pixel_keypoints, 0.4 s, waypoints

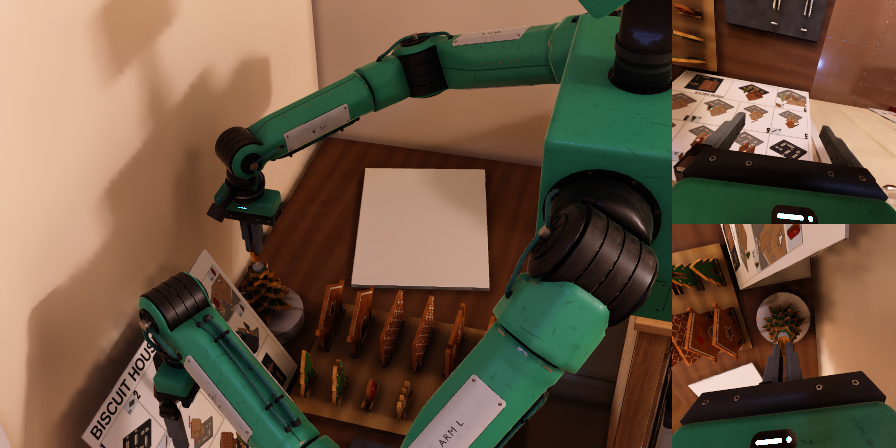R -151 38 1736, 5 77 64, -95 -15 27, 5. L -198 267 1356, 6 77 64, -32 62 -72, 110. Base. Camera 1329, -6 -77 -64

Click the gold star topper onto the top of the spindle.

R412453502423531502414529501 L349689500 B500500500
